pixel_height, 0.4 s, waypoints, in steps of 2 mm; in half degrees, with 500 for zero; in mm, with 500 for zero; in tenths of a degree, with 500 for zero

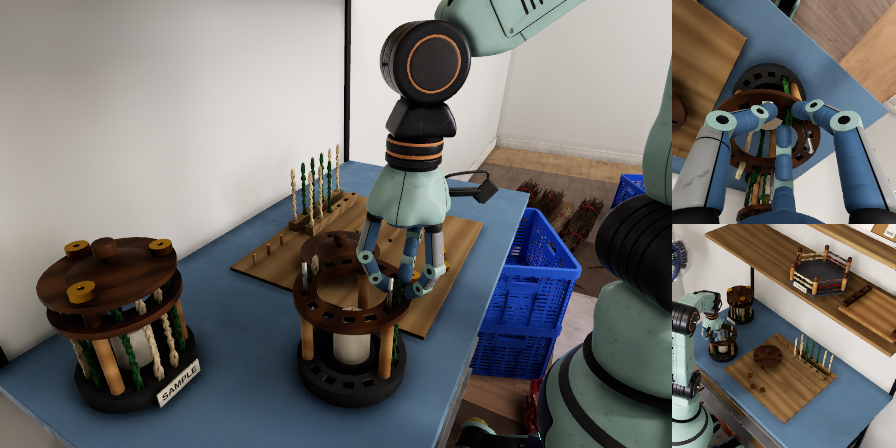R 80 295 410, -1 100 -4, -40 -4 -91, 19, tips 0 -16 147, 15 9 147, -16 9 147. Base. Camera 1258, 0 47 88, 100 0 0

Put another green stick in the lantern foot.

R398258493500500500504t500497500i502501500m499501500 B500500500
